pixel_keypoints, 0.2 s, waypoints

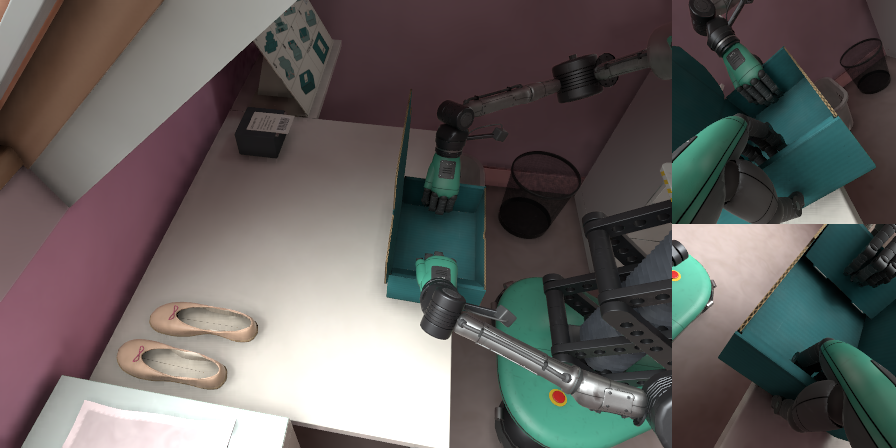R 264 -58 1081, 6 41 91, -17 90 -39, 6, tips 16 45 123, 21 65 125, 4 66 125, -12 65 121, -28 64 109. L 209 131 901, 5 43 90, -19 89 -42, 46, tips 15 -22 124, 21 -81 125, 4 -85 125, -13 -80 122, -27 -81 110. Base. Camera 1539, -2 -62 -78

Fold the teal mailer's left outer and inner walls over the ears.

R615429503607460502606469505t501513494i500493498m500497499r500499500l500500500 L610564511598620503600582504t500496500i500504500m500504500r500502499l500503500 B500500500
